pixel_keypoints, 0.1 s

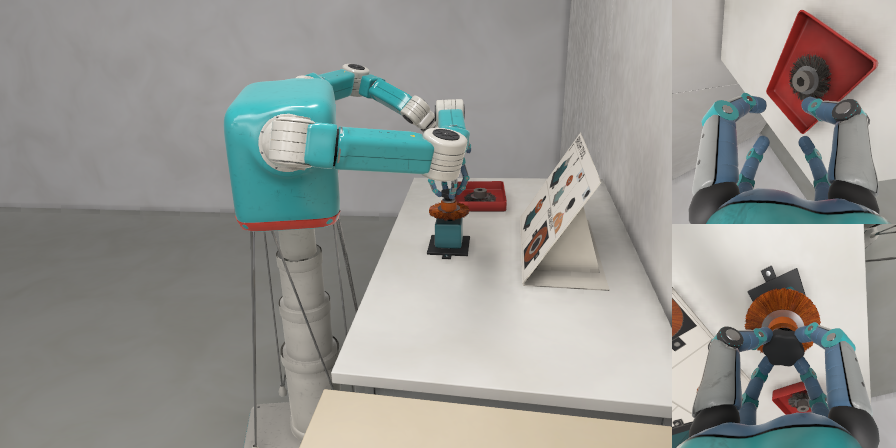R 303 -87 1571, 7 92 39, -13 -38 91, 36, tips 0 -25 122, 25 0 123, 0 24 123, -24 0 123. L 394 -222 1867, 71 59 39, -25 73 -63, 54, tips 0 34 123, 33 0 123, 0 -34 123, -34 0 123. Base. Camera 709, -8 -92 -38

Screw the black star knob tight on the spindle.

R611386500615455498607444502t500497500i502500500m500503500r497500500 L597359500620409498622383502t500500500i500500500m500500500r500500500
